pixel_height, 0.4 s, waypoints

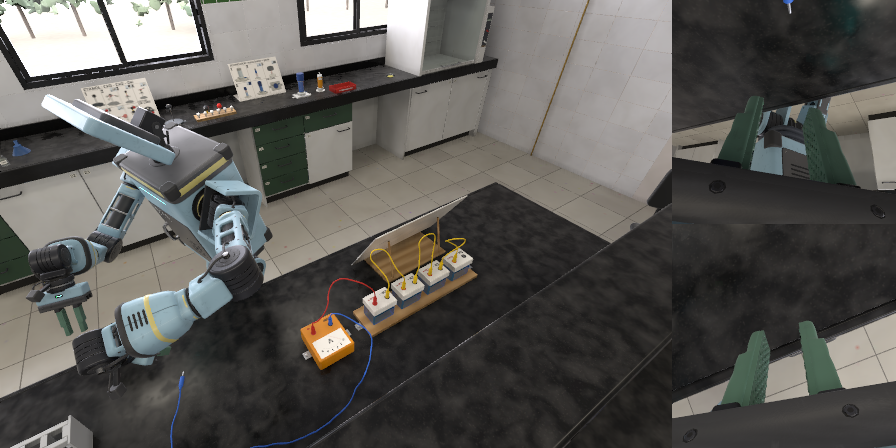R -756 804 548, 18 86 -48, -94 0 -34, 26. L -484 788 472, 8 85 52, -98 -3 19, 34. Base. Camera 956, -2 63 78, 100 3 0

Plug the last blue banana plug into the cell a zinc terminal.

R075328151 L170377085538458498500 B500500500
